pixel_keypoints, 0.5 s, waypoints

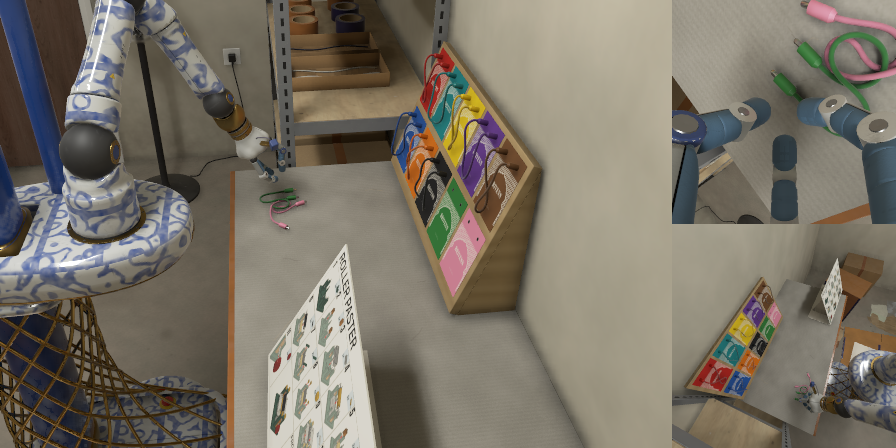R -159 -135 1754, 47 60 64, -80 59 3, 22, tips 0 -19 146, 16 9 147, -16 10 146. Base. Camera 963, -1 -82 -57

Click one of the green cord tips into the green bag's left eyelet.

R413382507448418504434435506t500500500i500500500m500500500 B500500500
